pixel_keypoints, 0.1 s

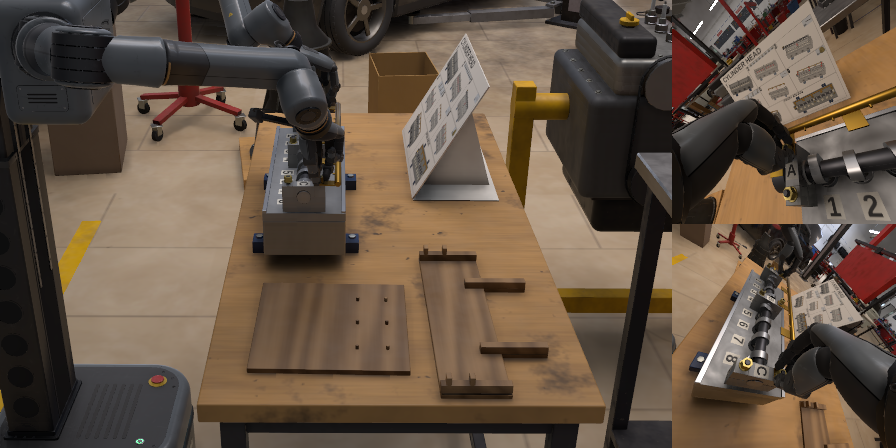R -33 -91 1694, 2 86 50, 33 -48 81, 5, tips 16 36 123, 24 57 125, 6 58 124, -13 40 61. L -32 -277 2067, 6 88 47, -95 20 -25, 4, tips 18 -37 122, 25 -59 124, 6 -57 124, -13 -40 59. Base. Camera 865, 0 -89 -45

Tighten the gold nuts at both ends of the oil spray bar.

R478336501478429502485423498t502508498i500496498m500496498r500500497 L481237502481315502489315497t502479491i499513495m500512494r500499499 B500500500
